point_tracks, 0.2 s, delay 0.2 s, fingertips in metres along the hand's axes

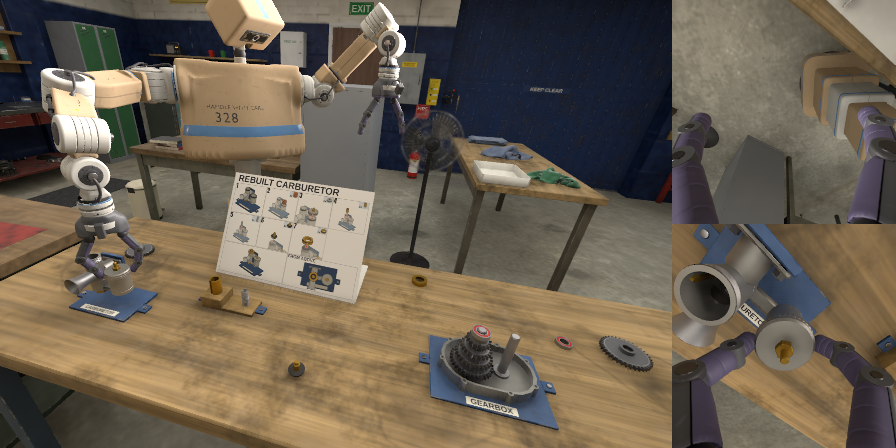R -512 106 712, -5 90 44, 88 -17 45, 47, tips 0 -31 146, 0 32 146. L 147 -300 972, -5 90 44, -93 12 -35, 126, tips 0 75 146, 0 -74 147. Base. Camera 544, 5 -90 -44
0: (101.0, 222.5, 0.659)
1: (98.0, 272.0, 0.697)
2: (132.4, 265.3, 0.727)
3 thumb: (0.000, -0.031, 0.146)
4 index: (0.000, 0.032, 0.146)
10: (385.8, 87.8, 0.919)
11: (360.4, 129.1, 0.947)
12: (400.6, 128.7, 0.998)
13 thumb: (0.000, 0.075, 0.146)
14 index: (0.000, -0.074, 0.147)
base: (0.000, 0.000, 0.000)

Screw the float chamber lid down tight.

0: (100.9, 222.4, 0.659)
1: (94.4, 272.6, 0.694)
2: (135.7, 264.7, 0.729)
3 thumb: (0.000, -0.039, 0.146)
4 index: (0.000, 0.039, 0.147)
10: (385.9, 87.8, 0.919)
11: (360.4, 129.1, 0.947)
12: (400.7, 128.7, 0.997)
